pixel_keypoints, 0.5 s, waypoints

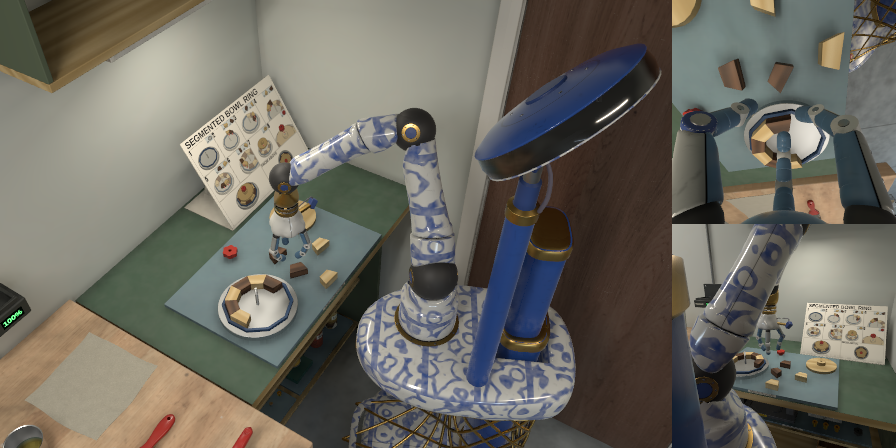R -123 73 1704, -1 72 69, 28 67 -69, 42, tips 0 -42 146, 20 12 147, -20 11 146. Base. Camera 1380, -1 -71 -70

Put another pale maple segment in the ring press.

R485471571477509565495526572t500500500i500500500m500500500 B500500500
